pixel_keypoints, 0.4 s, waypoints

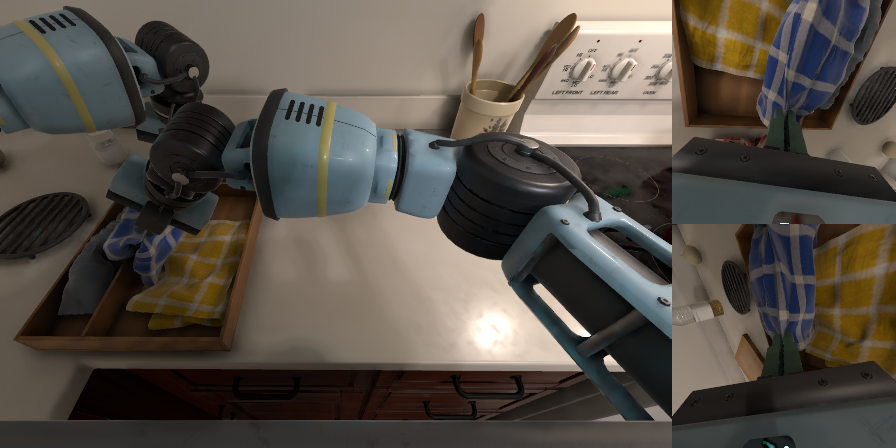R -284 4 438, -67 40 63, 74 44 51, 3. L -287 -90 543, -30 68 67, -96 -20 -22, 4. Base. Head 0 49. Camera 1373, 0 -66 -75

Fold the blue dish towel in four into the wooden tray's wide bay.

R370481575346529582357535573 L376376570372452564381455560 B500501500
